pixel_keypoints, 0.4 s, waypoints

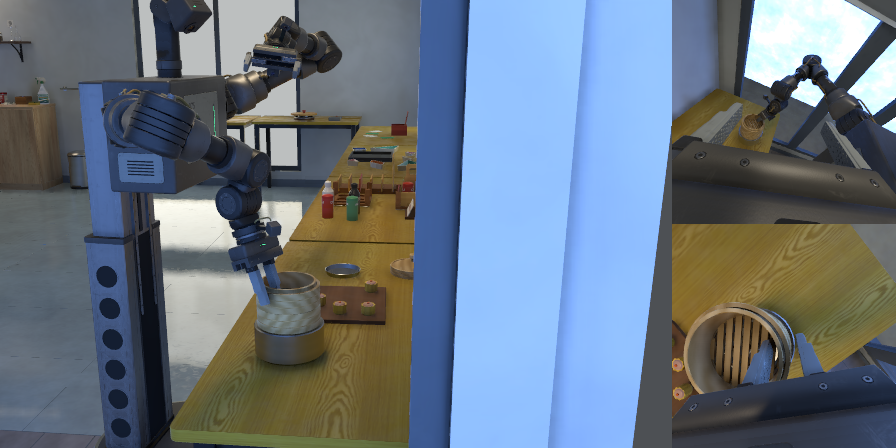R -136 150 1388, 31 95 4, -54 21 -82, 34. L -162 -382 1660, -3 52 -85, -99 -13 -5, 110. Camera 1382, 0 -97 -25

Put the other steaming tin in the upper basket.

R420484483445562486430573485 L439247500
